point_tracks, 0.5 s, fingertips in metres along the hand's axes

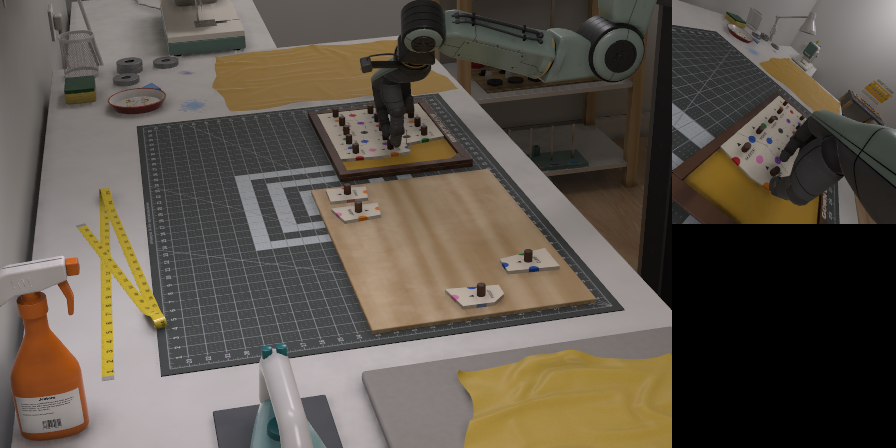R 101 -168 2055, 5 90 44, -27 -41 87, 15, tips 20 32 149, 21 80 150, 8 53 89, -13 48 79. Base. Camera 795, -5 -90 -44
0: (388.5, 68.6, 2.002)
1: (393.3, 134.6, 2.039)
2: (387.2, 128.0, 2.070)
3 thumb: (0.020, 0.032, 0.149)
4 index: (0.021, 0.080, 0.150)
5 middle: (0.008, 0.053, 0.089)
6 ring: (-0.013, 0.048, 0.079)
base: (0.000, 0.000, 0.000)

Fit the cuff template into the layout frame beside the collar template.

0: (402.9, 64.0, 1.938)
1: (408.7, 131.2, 1.979)
2: (399.5, 126.5, 2.001)
3 thumb: (0.020, 0.036, 0.149)
4 index: (0.021, 0.077, 0.150)
5 middle: (0.008, 0.052, 0.089)
6 ring: (-0.013, 0.048, 0.080)
